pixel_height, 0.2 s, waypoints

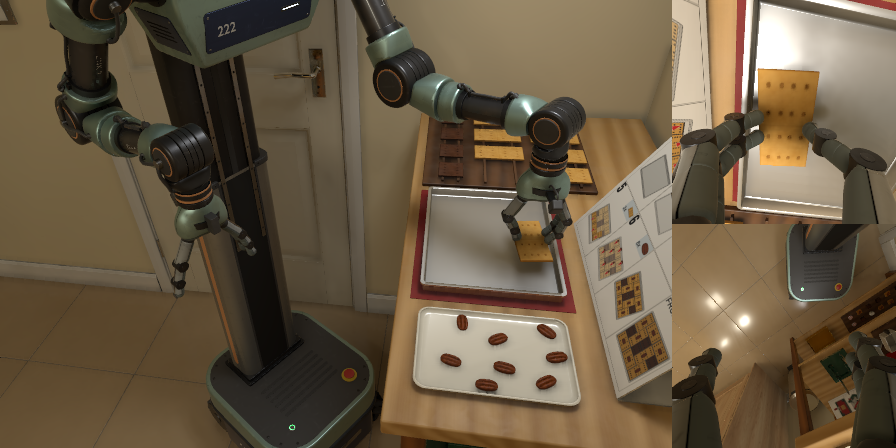R -255 631 687, 0 100 0, 70 0 72, 126, tips 0 -75 146, 12 74 147, -12 74 147. L 334 668 780, 0 100 0, -100 0 7, 39, tips 0 28 146, 12 -28 147, -12 -28 147. Base. Camera 728, -4 62 78, 100 6 0

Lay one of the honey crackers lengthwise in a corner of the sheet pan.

R213266098t500500500i500500500m500500500 L531232060500500500485t500493498i500505499m500505499 B505515458
